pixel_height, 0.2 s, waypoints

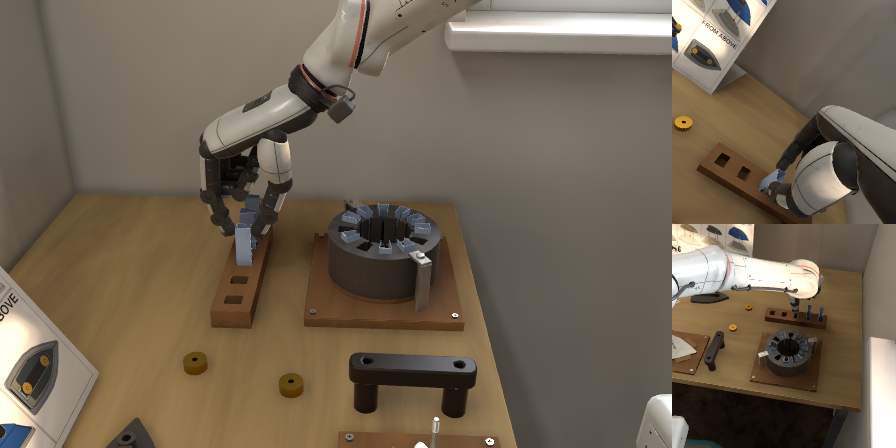R -121 431 784, -7 100 0, -100 -7 4, 7, tips 22 45 177, 23 84 178, 9 62 105, -14 57 94, -30 56 85. Base. Camera 518, 0 48 88, 100 -1 0

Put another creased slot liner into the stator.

R241222087500500500495t500503500i500496500m500500500r500500500l501499500 B500500500
